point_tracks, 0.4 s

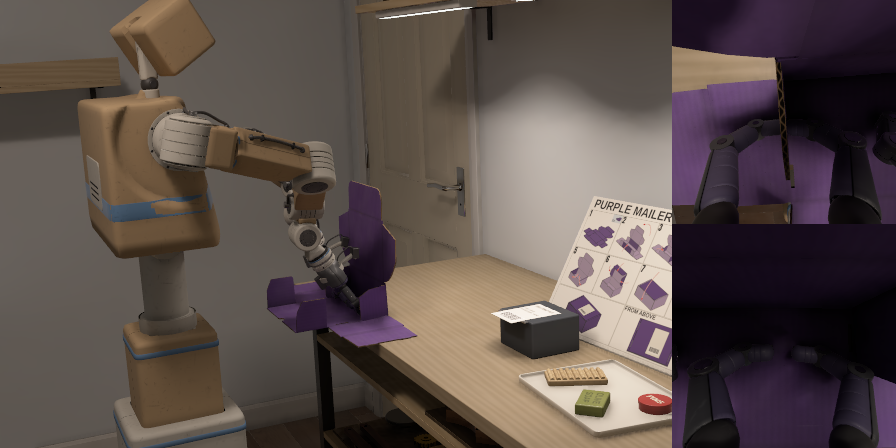R 52 209 2132, 53 78 33, 33 17 -93, 17, tips 0 -18 125, 0 15 125. L -2 185 2263, 35 89 28, 33 16 -93, 0, tips 0 9 128, 0 -6 129. Base. Camera 1458, -6 -98 -19
0: (330.2, 272.4, 2.092)
1: (354.2, 309.1, 2.149)
2: (359.7, 313.2, 2.114)
3: (0.000, -0.018, 0.125)
4: (0.000, 0.015, 0.125)
10: (317.2, 254.2, 2.230)
11: (335.5, 297.2, 2.254)
12: (332.9, 295.3, 2.272)
13: (0.000, 0.009, 0.128)
14: (0.000, -0.006, 0.129)
base: (0.000, 0.000, 0.000)

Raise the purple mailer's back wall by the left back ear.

0: (329.8, 265.9, 2.085)
1: (351.8, 302.4, 2.150)
2: (360.0, 308.1, 2.101)
3: (0.000, -0.025, 0.129)
4: (0.000, 0.026, 0.131)
10: (317.7, 257.7, 2.231)
11: (335.9, 300.8, 2.255)
12: (333.2, 298.8, 2.274)
13: (0.000, -0.002, 0.122)
14: (0.000, 0.014, 0.116)
